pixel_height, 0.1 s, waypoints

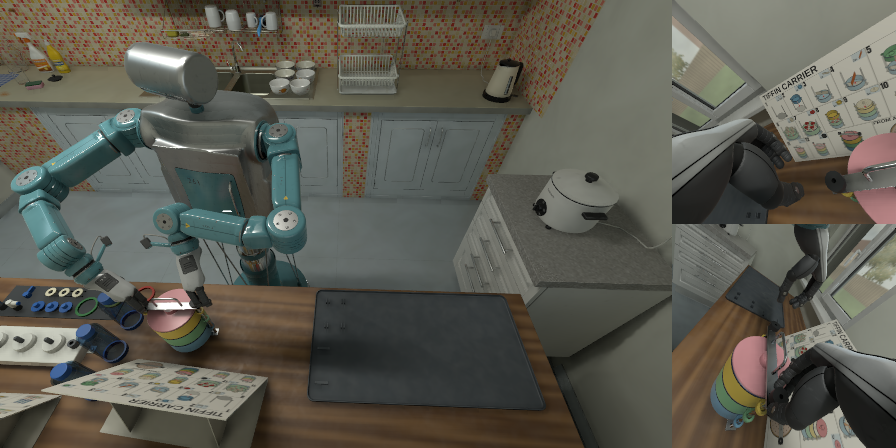R -563 780 407, 3 100 4, 87 -1 -49, 19, tips 14 29 124, 21 62 126, 4 63 125. L -364 727 402, 0 100 0, -45 0 89, 33, tips 15 -23 124, 21 -70 125, 4 -71 126. Base. Camera 991, 0 74 67, 100 0 0

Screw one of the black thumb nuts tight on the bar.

R138302210500500500485t501516495i499488496m500496498 L190296244500481500499t500500500i500500500m500500500 B500500500
